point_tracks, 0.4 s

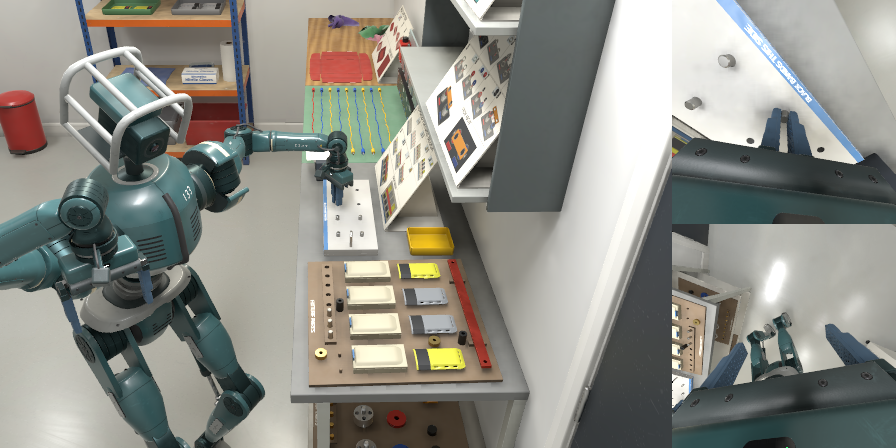R -373 143 1015, 0 83 56, -80 33 -49, 110. L 4 -77 1988, 0 82 57, -59 -46 66, 11. Base. Camera 1094, 1 -83 -56
0: (96.2, 251.1, 0.948)
1: (149.0, 293.4, 1.047)
2: (72.2, 324.8, 0.983)
10: (336.3, 167.3, 1.920)
11: (333.4, 197.4, 1.998)
12: (339.0, 201.5, 1.978)
base: (0.000, 0.000, 0.000)

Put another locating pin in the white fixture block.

0: (96.1, 251.2, 0.947)
1: (148.9, 293.5, 1.047)
2: (72.2, 324.9, 0.983)
10: (336.3, 167.8, 1.922)
11: (332.1, 197.0, 2.005)
12: (340.4, 203.0, 1.974)
